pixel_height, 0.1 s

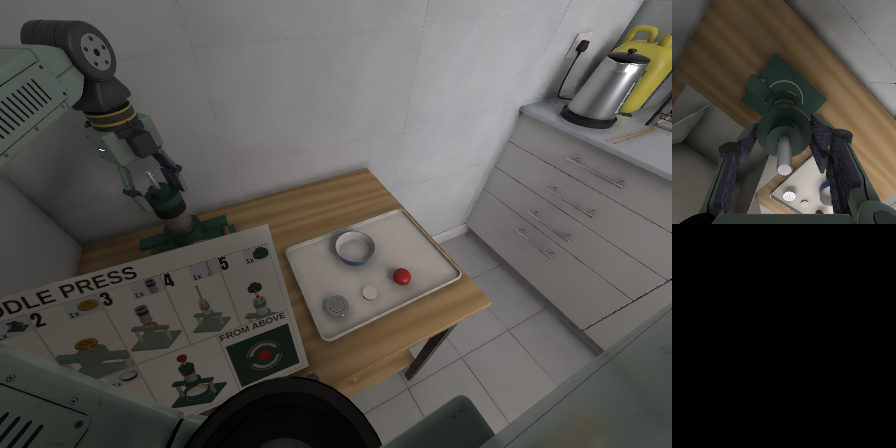R -353 345 412, 0 100 0, 42 0 91, 64. Base. Head -26 47. Camera 575, 0 73 69, 100 0 0

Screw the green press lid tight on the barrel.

R160192230500560500494 B500500500 E501500
